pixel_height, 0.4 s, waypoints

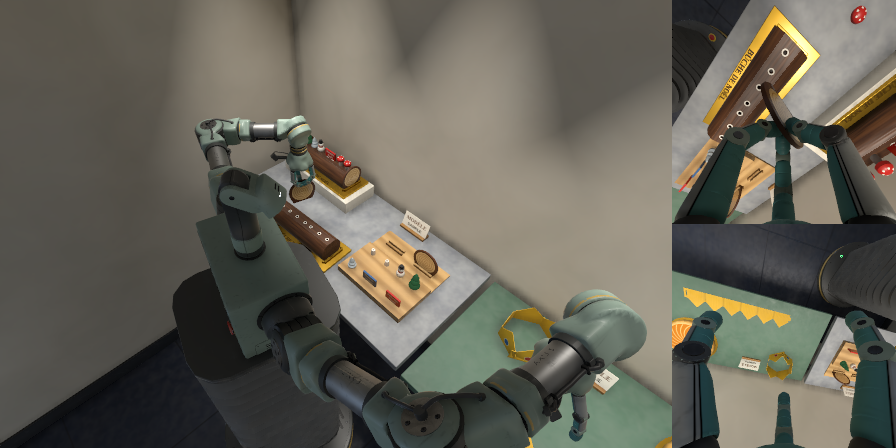R 359 725 266, 0 100 0, -45 0 89, 142, tips 0 -82 147, 71 41 147, -71 41 147. L -137 970 1118, -2 100 4, -42 -5 91, 3, tips 0 10 147, 5 -6 144, -8 -6 143. Base. Camera 1193, -1 73 68, 100 1 0

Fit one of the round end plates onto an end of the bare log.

R537389468500500500500 L275183179501462501497t500484491i493514493m505509496 B500500500
